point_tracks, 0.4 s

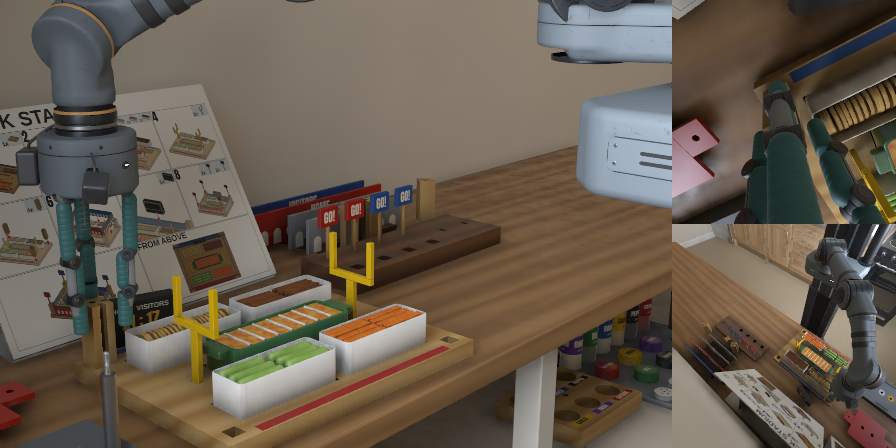R -256 96 1075, 0 96 26, 50 -23 84, 40. Base. Camera 456, 0 -96 -27
0: (90.8, 204.1, 1.044)
1: (78.4, 320.4, 1.050)
2: (117.2, 303.4, 1.101)
base: (0.000, 0.000, 0.000)

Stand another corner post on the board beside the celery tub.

0: (89.8, 186.6, 1.038)
1: (77.5, 303.7, 1.045)
2: (116.4, 287.2, 1.095)
